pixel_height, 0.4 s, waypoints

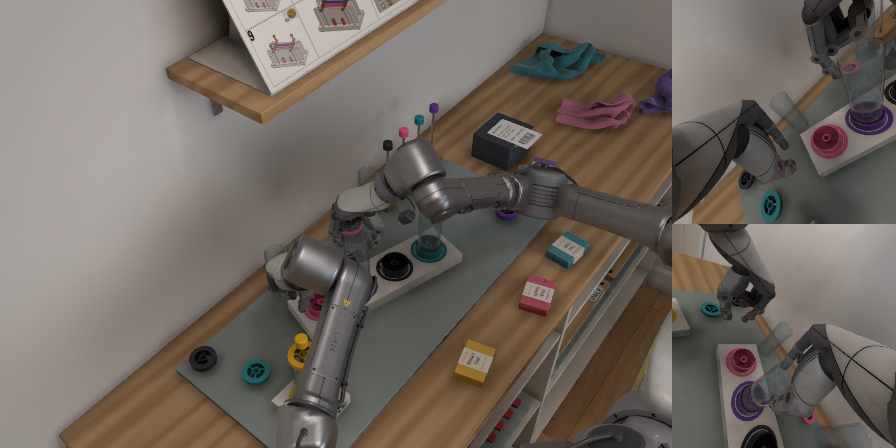R -20 913 894, -4 100 5, -98 -4 19, 30, tips 13 16 134, 17 76 135, 7 49 68, -11 47 60. L -131 949 786, 0 100 0, 56 0 -83, 9, tips 16 -33 134, 17 -68 136, 7 -47 81, -11 -44 71. Base. Camera 1084, -4 69 72, 100 6 0

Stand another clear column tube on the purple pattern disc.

R354249150500500500485t498517497i502484496m500499501r500499500 L297298136500499500499t500500500i500501500m500501500r500500500 B500500500
